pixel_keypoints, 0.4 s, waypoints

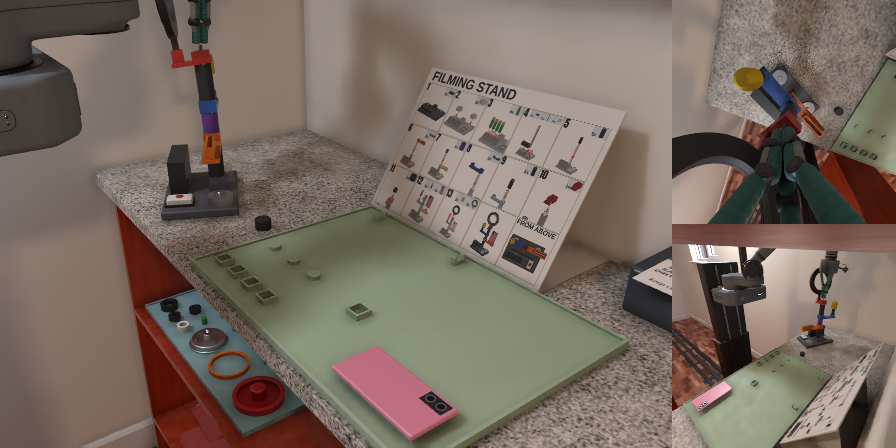R -264 -359 1177, -8 91 41, 98 0 18, 2. Camera 1386, -1 -90 -43

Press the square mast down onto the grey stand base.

R362135503359227503368227502
